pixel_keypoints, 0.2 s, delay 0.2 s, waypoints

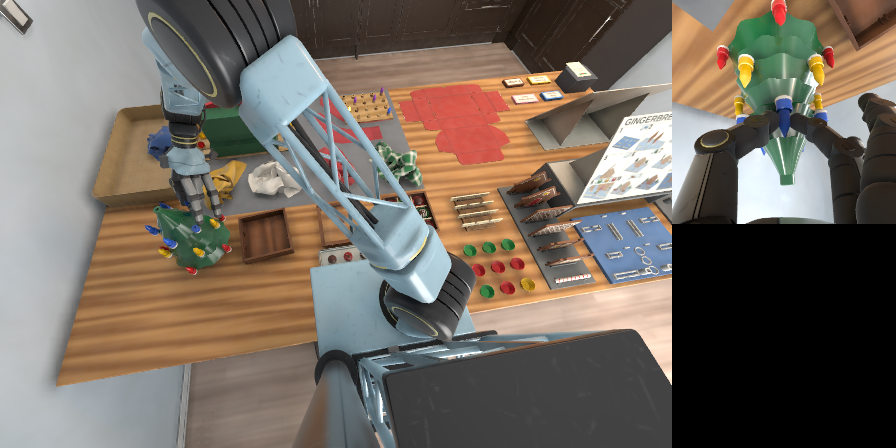R -456 -68 754, -24 84 49, 84 43 -33, 9, tips 0 -17 175, 30 94 177, 0 16 178, -30 94 176. Base. Camera 1656, 0 -43 -90

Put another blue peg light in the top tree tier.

R350410500351464498354467502t500499500r500500500 B500500500
